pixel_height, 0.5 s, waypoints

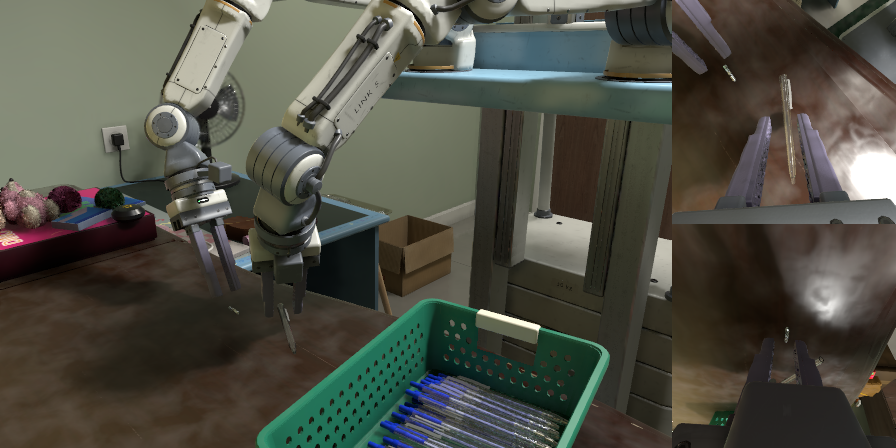R -171 348 731, 30 90 -33, 74 0 68, 20. L -79 348 665, -10 89 44, 97 0 22, 27. Camera 387, -1 33 94, 100 2 0

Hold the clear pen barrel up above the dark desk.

R229303009500498500500 L286323011
